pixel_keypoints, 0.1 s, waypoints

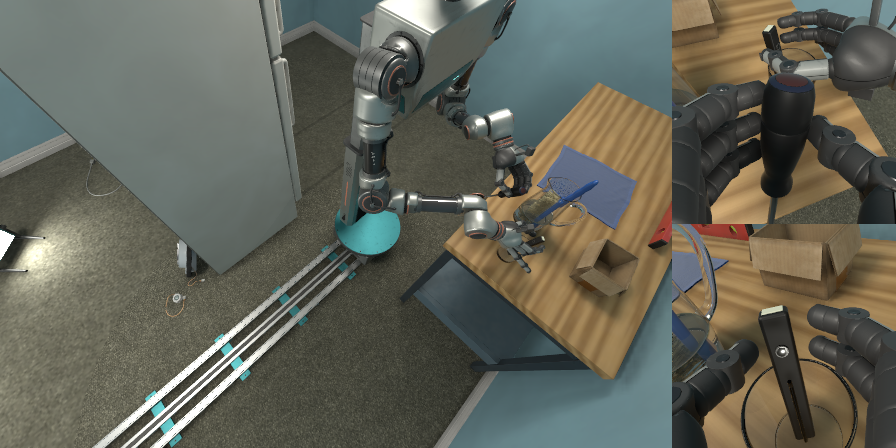R 664 59 941, 94 23 27, -13 92 -36, 34, tips 0 -27 145, 23 24 146, 0 25 146, -23 98 134. L 604 -113 944, 28 95 9, -93 30 -20, 26, tips 0 23 145, 23 -19 146, 0 -21 146, -23 -20 146. Base. Camera 1855, 3 -48 -88

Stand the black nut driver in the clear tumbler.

R667512500693511502695538498t500500500i500500500m500500500r500503498 L668398500672451502679447499t500479492i500514495m500514495r500513495 B500500500
